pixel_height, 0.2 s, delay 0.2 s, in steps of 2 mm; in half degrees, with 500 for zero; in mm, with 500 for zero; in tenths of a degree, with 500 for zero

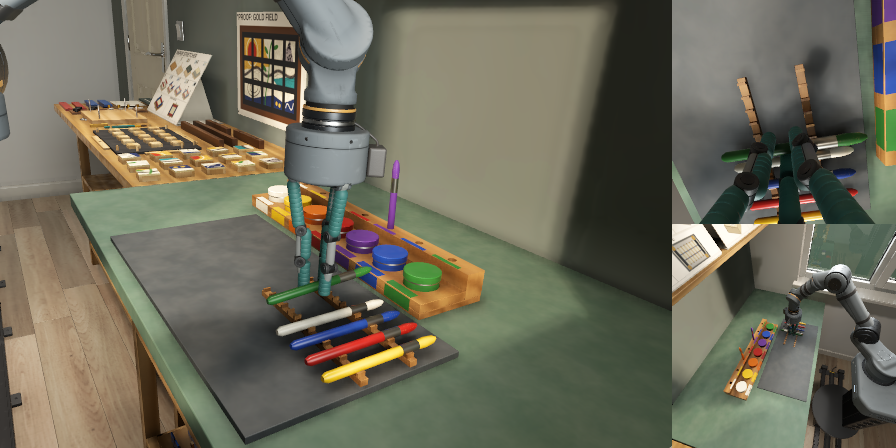R -9 301 610, -2 100 -4, 44 4 90, 19. Base. Camera 1158, 2 34 94, 100 -5 0

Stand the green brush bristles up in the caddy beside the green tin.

R331261440511499471481
